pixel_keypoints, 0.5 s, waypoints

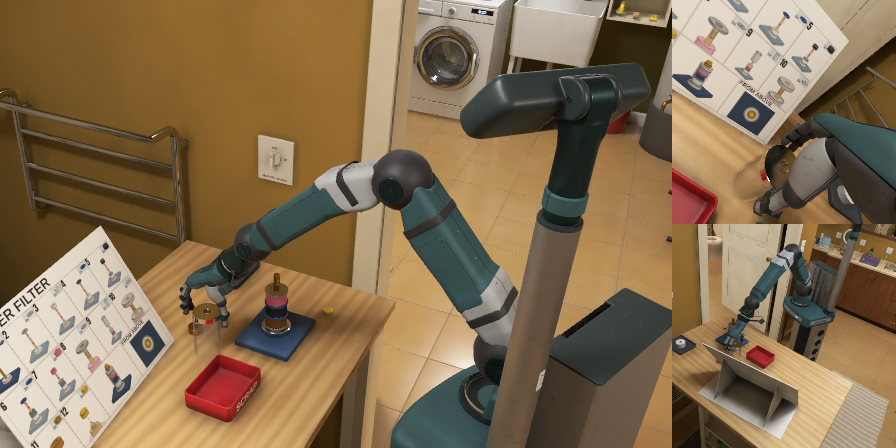R -274 190 1485, -5 87 50, -88 -27 38, 79, tips 15 0 125, 21 94 126, 4 93 125. Base. Camera 1020, 5 -87 -50

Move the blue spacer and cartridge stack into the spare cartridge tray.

R398515499413605488378575500t500500500i500500500m500501500
